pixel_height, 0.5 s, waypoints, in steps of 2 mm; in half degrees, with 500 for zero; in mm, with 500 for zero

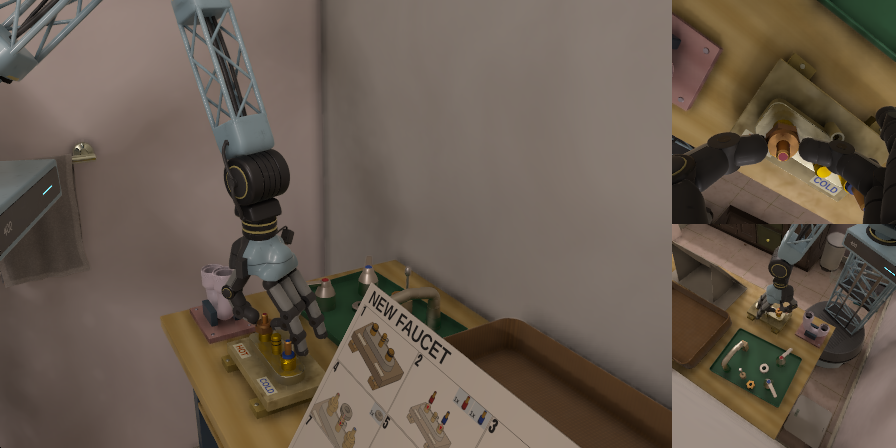R -132 570 972, 0 100 1, 88 0 -48, 27, tips 0 -27 158, 30 98 175, 0 24 160, -30 95 176. Camera 1453, 0 36 93, 100 1 0

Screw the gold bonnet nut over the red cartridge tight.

R264323442500394500507t500496500i500510495m500504500r500510495
